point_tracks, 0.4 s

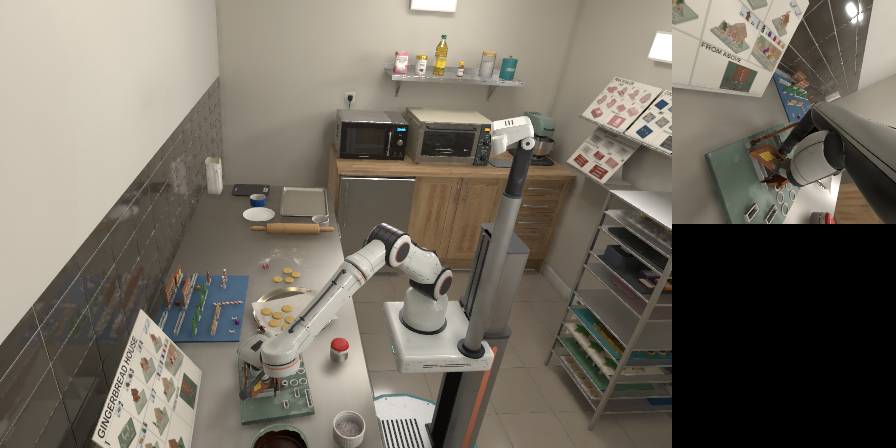R -215 444 1296, 9 71 70, -69 -46 56, 0, tips 22 54 176, 23 76 178, 9 64 89, -14 60 80, -31 60 72. Base. Camera 1100, 6 -89 -46
0: (252.3, 354.4, 1.212)
1: (263.4, 377.4, 1.290)
2: (259.3, 372.9, 1.301)
3: (0.022, 0.054, 0.176)
4: (0.023, 0.076, 0.178)
5: (0.009, 0.064, 0.089)
6: (-0.014, 0.060, 0.080)
7: (-0.031, 0.060, 0.072)
base: (0.000, 0.000, 0.000)

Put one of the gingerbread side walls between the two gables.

0: (249.7, 353.5, 1.216)
1: (262.2, 378.0, 1.289)
2: (259.2, 373.0, 1.303)
3: (0.023, 0.062, 0.174)
4: (0.024, 0.067, 0.175)
6: (-0.015, 0.060, 0.081)
